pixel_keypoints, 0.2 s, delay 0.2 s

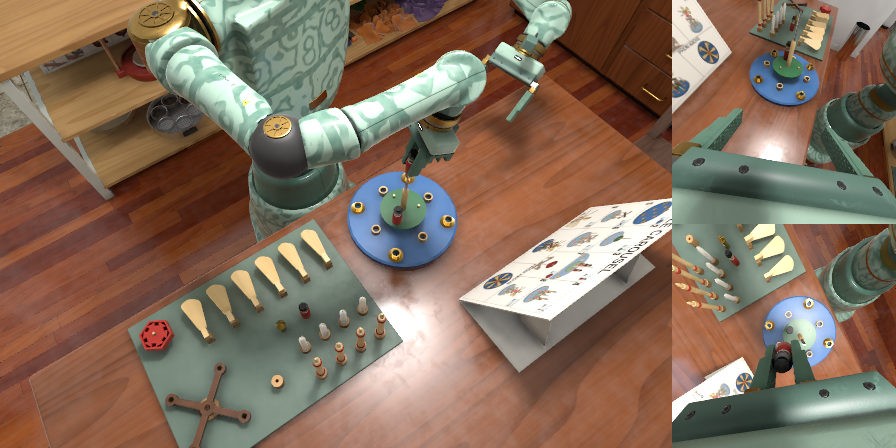R 144 -113 875, -20 53 83, -30 -84 46, 20. L 356 -281 1064, -53 79 33, -69 -62 38, 110. Base. Camera 1765, -5 -47 -88

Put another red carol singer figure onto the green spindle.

R608373625588435618584424606 L685248500
